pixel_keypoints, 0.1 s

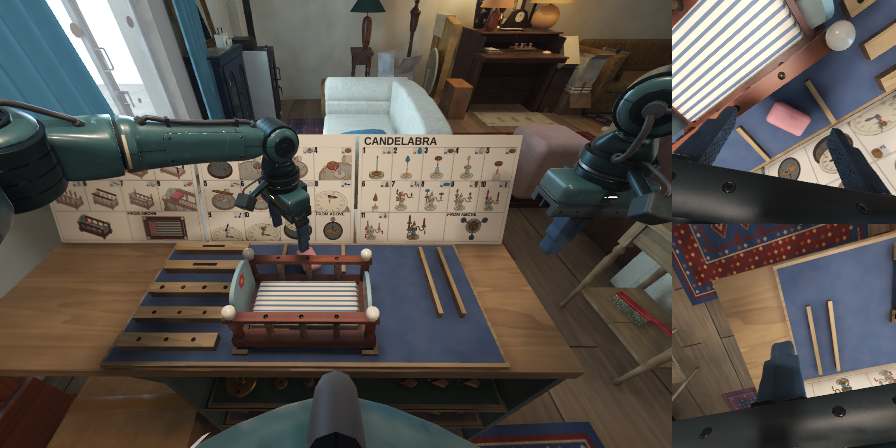R 332 32 409, 0 75 66, -100 -1 1, 0. L -99 19 575, 0 75 66, -66 -50 57, 92. Base. Head 0 41. Camera 559, 0 -75 -66

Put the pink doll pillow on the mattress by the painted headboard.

R764428500 L457445574453490568475532564 B500500500 E499499
